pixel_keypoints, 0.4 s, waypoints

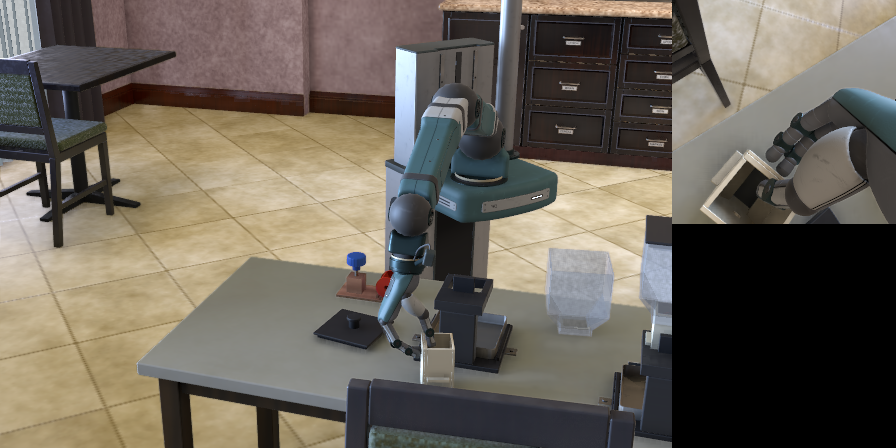R 153 217 1597, 56 82 14, -83 54 14, 14, tips 15 31 125, 24 62 125, 7 58 126. Base. Camera 1585, -1 -93 -36

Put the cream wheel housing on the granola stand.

R547599500591672500577685500t500499500i500493500m499499499 B500500500
